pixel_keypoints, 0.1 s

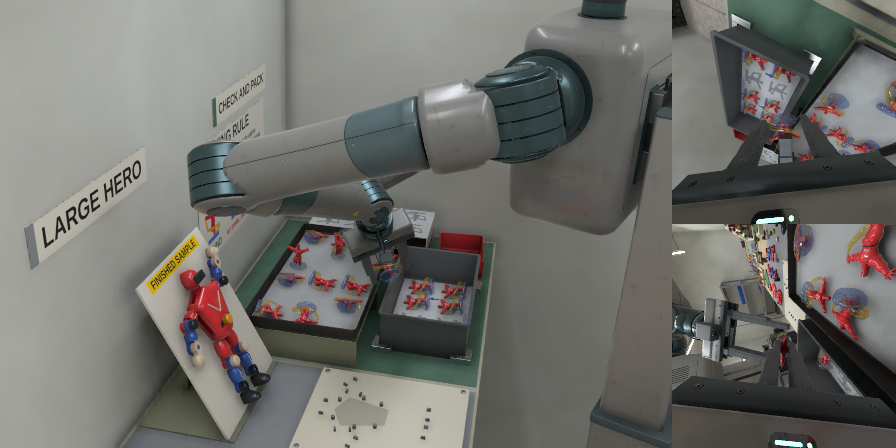R 102 80 1642, 20 64 -74, 24 70 67, 13. L 109 95 1612, 19 53 83, -91 40 -4, 61. Base. Camera 907, 2 -91 -41

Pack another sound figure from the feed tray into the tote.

R534500500546549501549562499 L544525503534581503569557503 B500500500
